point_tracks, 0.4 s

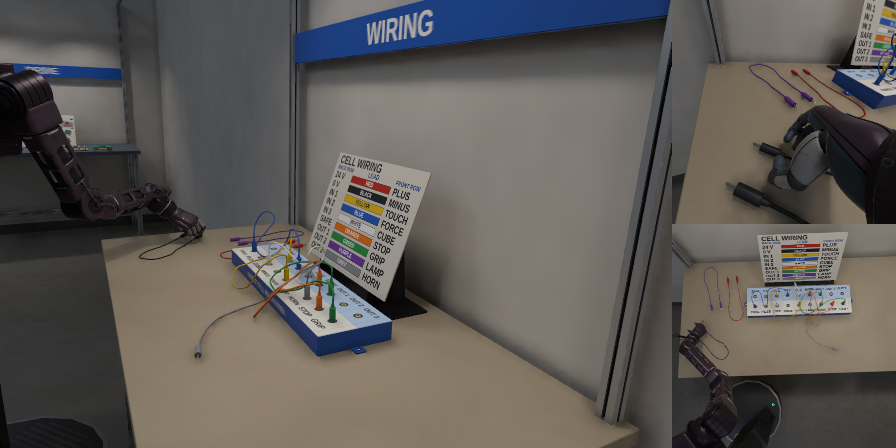R -482 32 1672, 11 71 70, 97 9 -24, 12, tips 14 22 91, 14 56 91, 6 37 62, -8 34 55, -18 32 50. Base. Camera 481, 3 -97 -25
0: (182.8, 206.8, 1.588)
1: (189.9, 231.9, 1.676)
2: (198.4, 232.8, 1.668)
3: (0.014, 0.022, 0.091)
4: (0.014, 0.056, 0.091)
5: (0.006, 0.037, 0.062)
6: (-0.008, 0.034, 0.055)
7: (-0.018, 0.032, 0.050)
base: (0.000, 0.000, 0.000)

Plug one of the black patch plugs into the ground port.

0: (185.9, 213.7, 1.604)
1: (192.7, 238.2, 1.692)
2: (201.2, 239.1, 1.684)
4: (0.014, 0.057, 0.091)
7: (-0.018, 0.033, 0.049)
